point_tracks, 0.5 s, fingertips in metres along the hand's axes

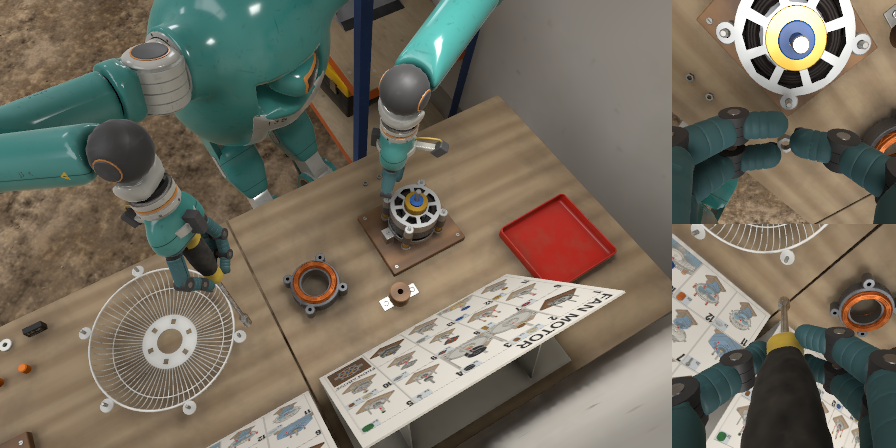R -182 73 724, 26 66 70, 28 -75 60, 15, tips 0 -17 145, 12 15 145, -12 16 146. L 101 -79 911, 1 48 88, -26 85 -46, 3, tips 0 12 129, 12 -6 130, -12 -9 131. Base. Camera 930, -3 -47 -88
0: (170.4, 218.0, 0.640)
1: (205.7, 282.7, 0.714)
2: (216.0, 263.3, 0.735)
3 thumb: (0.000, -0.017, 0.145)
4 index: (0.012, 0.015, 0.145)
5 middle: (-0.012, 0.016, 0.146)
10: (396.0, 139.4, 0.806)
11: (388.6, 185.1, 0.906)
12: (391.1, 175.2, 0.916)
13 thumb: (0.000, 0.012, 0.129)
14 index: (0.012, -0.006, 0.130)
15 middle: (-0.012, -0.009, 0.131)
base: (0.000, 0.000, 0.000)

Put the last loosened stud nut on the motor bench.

0: (170.3, 217.7, 0.640)
1: (207.8, 278.3, 0.718)
2: (213.8, 267.0, 0.730)
3 thumb: (0.000, 0.003, 0.136)
4 index: (0.012, -0.002, 0.138)
5 middle: (-0.012, -0.001, 0.139)
10: (369.6, 118.0, 0.840)
11: (368.5, 163.7, 0.941)
12: (364.3, 155.7, 0.950)
13 thumb: (0.000, 0.008, 0.127)
14 index: (0.012, -0.005, 0.129)
15 middle: (-0.012, -0.004, 0.129)
